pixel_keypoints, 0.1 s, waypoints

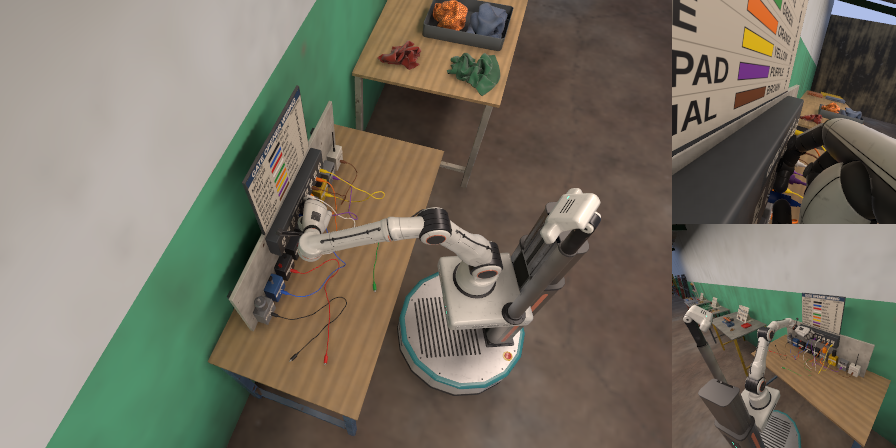R -127 -33 1839, -26 9 96, 32 -93 17, 0, tips 24 50 156, 35 78 158, 10 64 89, -15 61 79, -31 60 72. Base. Camera 1819, -5 -50 -87

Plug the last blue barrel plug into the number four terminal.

R474483501467494500470483501t500496500i502505500m500499502r500499501l500499501 B500500500
